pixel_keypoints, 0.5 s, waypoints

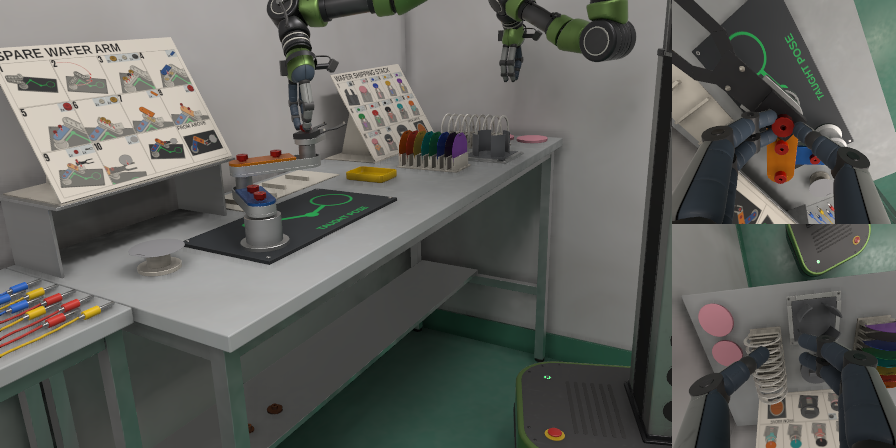R 532 -447 1893, 6 95 30, -58 28 -77, 31, tips 0 -25 145, 12 24 146, -12 24 147. L -67 -217 1345, 6 95 30, 29 27 -92, 16, tips 0 18 145, 12 -16 147, -12 -14 147. Base. Camera 403, -6 -95 -30

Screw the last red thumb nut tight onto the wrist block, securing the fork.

R675216500677276498672279502t500500500i500500500m500500500 L463262500465349507471346494t500490496i500509497m500507498 B500500500
